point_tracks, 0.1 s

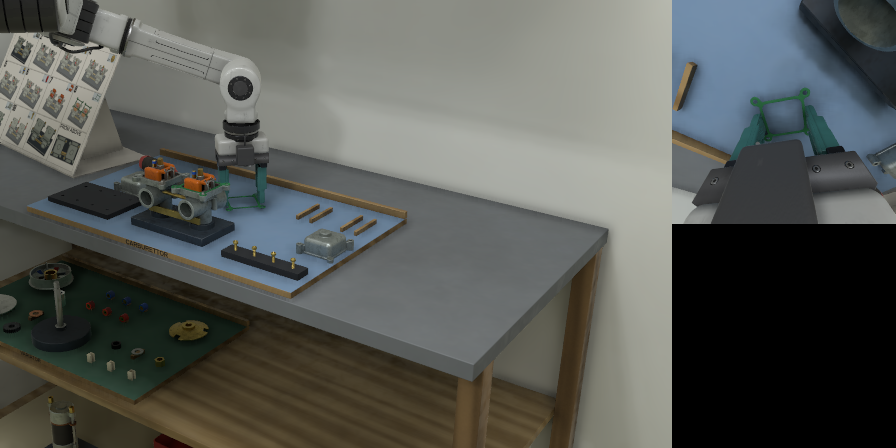R -180 -53 1823, -2 92 39, -96 8 -25, 59. Base. Camera 705, 2 -92 -39
0: (240.6, 136.1, 1.776)
1: (262.0, 194.1, 1.833)
2: (221.2, 197.2, 1.813)
base: (0.000, 0.000, 0.000)

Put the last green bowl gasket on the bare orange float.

0: (238.0, 118.6, 1.761)
1: (258.8, 177.6, 1.818)
2: (219.3, 180.7, 1.797)
